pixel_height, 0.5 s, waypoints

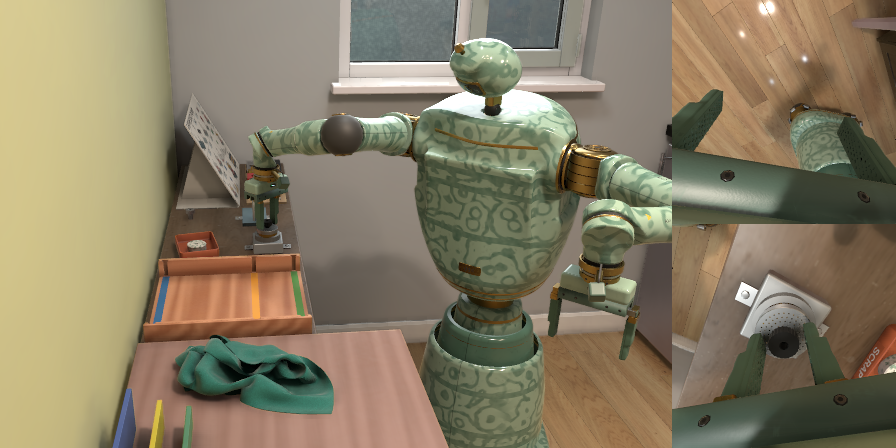R -167 704 1711, 0 100 1, -66 0 -75, 37. L 441 640 1047, 0 100 0, -81 0 58, 110. Camera 779, 1 38 92, 100 -2 0

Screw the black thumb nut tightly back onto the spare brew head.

R266221074500383499500 L587339139500500500500
